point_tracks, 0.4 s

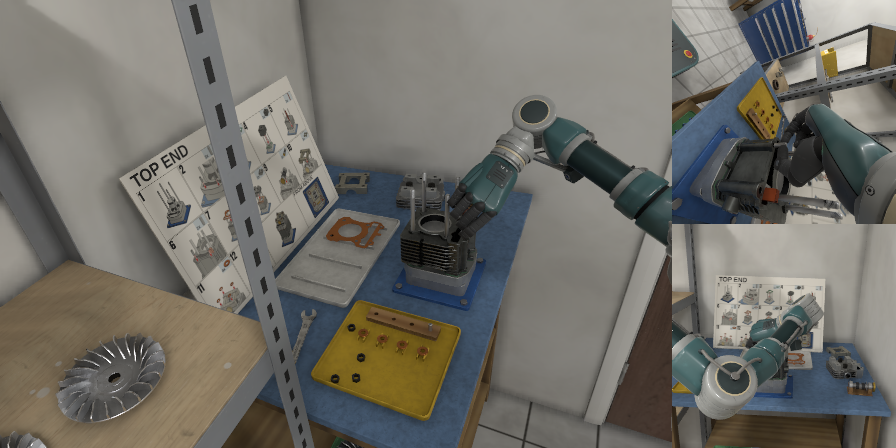R 218 15 826, -44 68 59, -42 43 -80, 0, tips 18 36 106, 19 53 108, 7 44 66, -10 41 59, -21 41 54. Base. Camera 1443, -10 -82 -57
0: (504.4, 181.4, 0.755)
1: (461.0, 229.0, 0.834)
2: (458.6, 234.1, 0.818)
3: (0.018, 0.036, 0.106)
4: (0.019, 0.053, 0.108)
5: (0.007, 0.044, 0.066)
6: (-0.010, 0.041, 0.059)
7: (-0.021, 0.041, 0.054)
base: (0.000, 0.000, 0.000)

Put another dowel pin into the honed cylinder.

0: (502.9, 183.1, 0.757)
1: (459.9, 230.7, 0.836)
2: (457.5, 235.8, 0.820)
3: (0.018, 0.039, 0.105)
4: (0.020, 0.050, 0.107)
5: (0.007, 0.044, 0.067)
